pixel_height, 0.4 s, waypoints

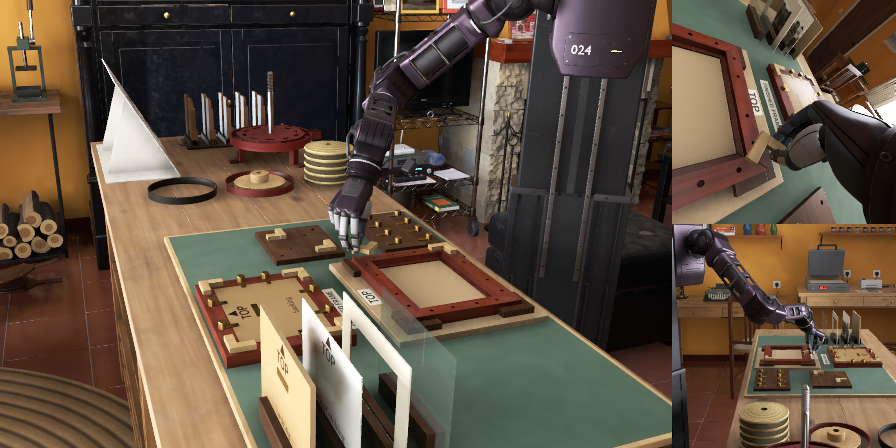R 44 486 1197, 1 100 1, -45 1 -89, 9, tips 12 27 104, 20 49 106, 5 49 105, -8 35 47, -18 35 43. Base. Camera 568, 1 35 94, 100 -2 0

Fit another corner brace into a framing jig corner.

R386267082500560501491t501512496i499492497m500494497r500499501l500500500 B500500500
